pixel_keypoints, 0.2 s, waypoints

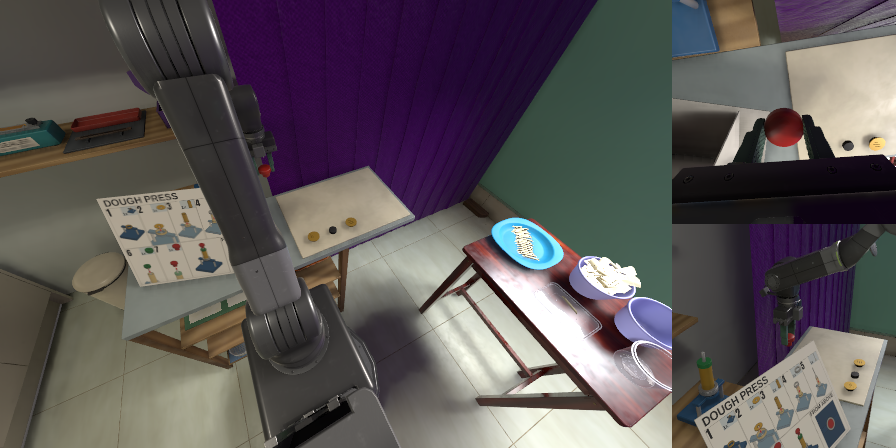R -249 -191 781, 0 62 78, 92 -31 24, 41. Base. Camera 715, 0 -62 -79

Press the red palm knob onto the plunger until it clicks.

R400364478404415482420411479 B500500500
